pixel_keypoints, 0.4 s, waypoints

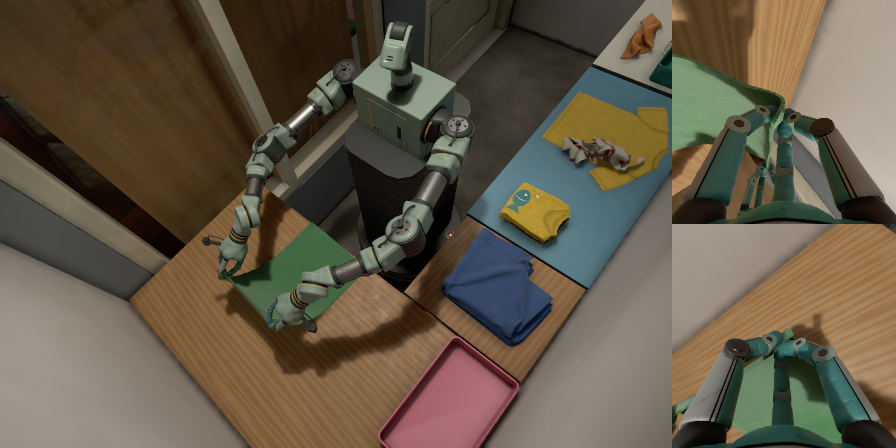R -376 163 1364, -44 78 44, 20 -39 90, 2, tips 0 -10 147, -3 6 143, -10 1 149. L -194 305 1258, -58 58 57, -7 66 -74, 0, tips 0 4 148, 10 -7 148, -6 -3 147. Base. Camera 2204, -16 -45 -88

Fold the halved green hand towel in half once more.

R397528485380576473388562498t500529480i478479476m538482466 L456616486434658473438631499t500469477i463522467m534519467 B500500500
